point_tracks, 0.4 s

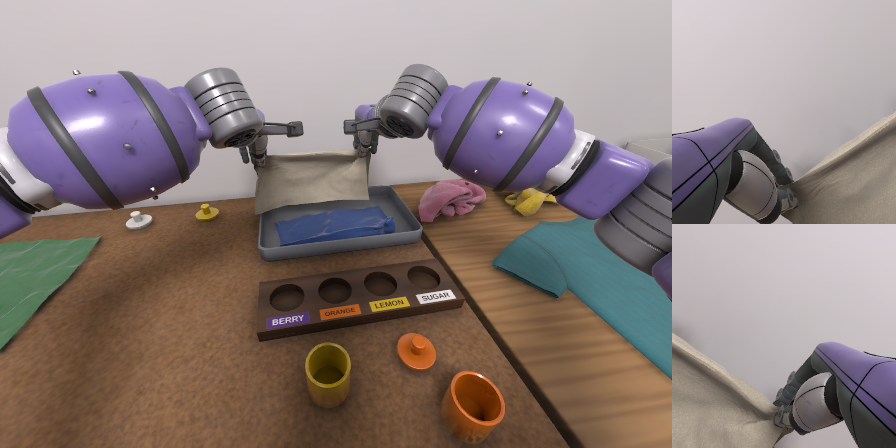R 54 -154 574, -8 48 87, -17 -87 47, 0, tips 14 46 124, 22 55 126, 4 56 125, -13 48 122. L -151 -131 540, -9 49 87, 17 87 -47, 0, tips 16 -38 124, 21 -50 125, 4 -45 124, -13 -47 122. Base. Head -12 35. Camera 367, 0 -81 -58
0: (371.7, 100.5, 0.469)
1: (361.5, 153.8, 0.569)
2: (359.5, 146.8, 0.578)
3: (0.014, 0.046, 0.124)
4: (0.022, 0.055, 0.126)
5: (0.004, 0.056, 0.125)
6: (-0.013, 0.048, 0.122)
10: (247.4, 105.0, 0.436)
11: (259.4, 161.0, 0.535)
12: (259.0, 153.4, 0.545)
13: (0.016, -0.038, 0.124)
14: (0.021, -0.050, 0.125)
15: (0.004, -0.045, 0.124)
16: (-0.013, -0.047, 0.122)
base: (0.000, 0.000, 0.000)
head: (-0.202, 0.618)

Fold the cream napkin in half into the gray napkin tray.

0: (388.4, 104.9, 0.489)
1: (374.8, 153.7, 0.592)
2: (372.7, 146.4, 0.601)
3: (0.020, 0.082, 0.103)
4: (0.019, 0.029, 0.114)
5: (0.005, 0.045, 0.120)
10: (270.4, 110.5, 0.456)
11: (277.9, 160.7, 0.560)
12: (277.1, 153.0, 0.568)
13: (0.020, -0.074, 0.104)
14: (0.019, -0.029, 0.114)
15: (0.005, -0.036, 0.118)
